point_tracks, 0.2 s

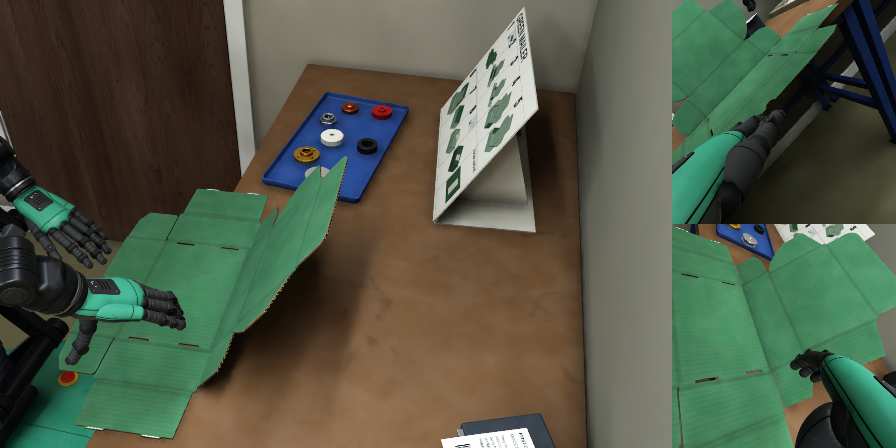R -296 159 1009, -1 77 64, 82 -36 45, 96, tips 15 -26 115, 21 119 116, 4 119 118, -13 120 114, -29 115 94. L -510 64 1342, 12 81 57, -86 -20 47, 29, tips 55 -104 74, 27 -144 97, 5 -153 102, -17 -145 97, -39 -121 88. Base. Camera 1656, 0 -77 -64
0: (107.3, 274.4, 0.933)
1: (83.0, 355.0, 0.983)
2: (162.0, 319.6, 1.035)
3: (0.015, -0.026, 0.115)
4: (0.021, 0.119, 0.116)
5: (0.004, 0.119, 0.118)
6: (-0.013, 0.120, 0.114)
7: (-0.029, 0.115, 0.094)
10: (37.1, 204.4, 1.273)
11: (51.5, 254.7, 1.353)
12: (69.6, 260.6, 1.330)
13: (0.055, -0.104, 0.074)
14: (0.027, -0.144, 0.097)
15: (0.005, -0.153, 0.102)
16: (-0.017, -0.145, 0.097)
17: (-0.039, -0.121, 0.088)
base: (0.000, 0.000, 0.000)

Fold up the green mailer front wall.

0: (127.7, 260.4, 0.972)
1: (108.5, 344.2, 1.015)
2: (173.1, 299.5, 1.083)
3: (0.015, -0.021, 0.118)
4: (0.021, 0.107, 0.124)
5: (0.004, 0.106, 0.126)
6: (-0.013, 0.108, 0.122)
7: (-0.029, 0.104, 0.102)
10: (40.5, 222.4, 1.281)
11: (52.7, 270.4, 1.363)
12: (70.9, 277.3, 1.341)
13: (0.056, -0.104, 0.074)
14: (0.027, -0.143, 0.097)
16: (-0.017, -0.144, 0.098)
17: (-0.040, -0.123, 0.085)
